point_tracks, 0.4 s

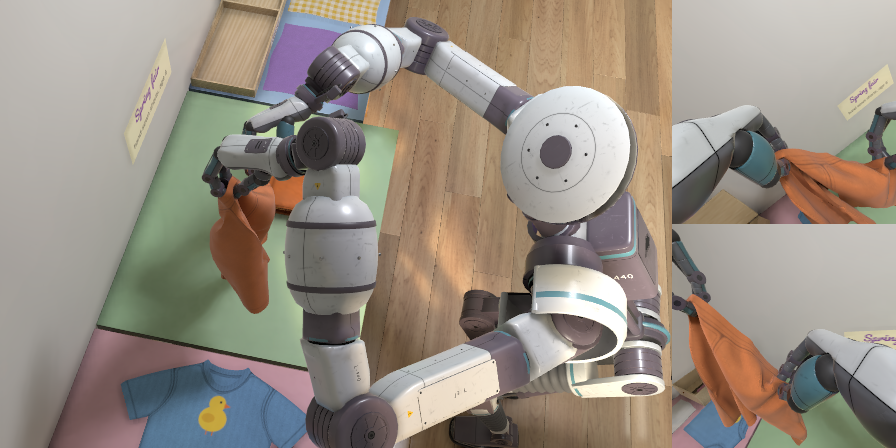R -148 -100 1542, -14 97 18, -99 -12 -10, 0, tips 22 54 150, 31 70 154, 6 69 152. L -177 -60 1323, -31 55 78, 92 38 10, 0, tips 21 -55 150, 29 -70 154, 6 -67 152. Base. Camera 2389, 6 -52 -85
0: (269.7, 114.9, 1.520)
1: (267.4, 174.4, 1.543)
2: (257.6, 173.1, 1.541)
3: (0.022, 0.054, 0.150)
4: (0.031, 0.070, 0.154)
5: (0.006, 0.069, 0.152)
10: (248.9, 145.7, 1.230)
11: (239.0, 190.8, 1.324)
12: (228.4, 186.4, 1.322)
13: (0.021, -0.055, 0.150)
14: (0.029, -0.070, 0.154)
15: (0.006, -0.067, 0.152)
base: (0.000, 0.000, 0.000)

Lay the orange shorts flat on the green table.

0: (270.1, 116.4, 1.520)
1: (267.4, 175.8, 1.543)
2: (257.6, 174.5, 1.541)
3: (0.025, 0.073, 0.141)
4: (0.029, 0.052, 0.146)
5: (0.007, 0.064, 0.150)
10: (249.5, 144.0, 1.229)
11: (239.3, 189.6, 1.323)
12: (228.7, 185.3, 1.320)
13: (0.024, -0.074, 0.141)
14: (0.029, -0.051, 0.146)
15: (0.006, -0.063, 0.150)
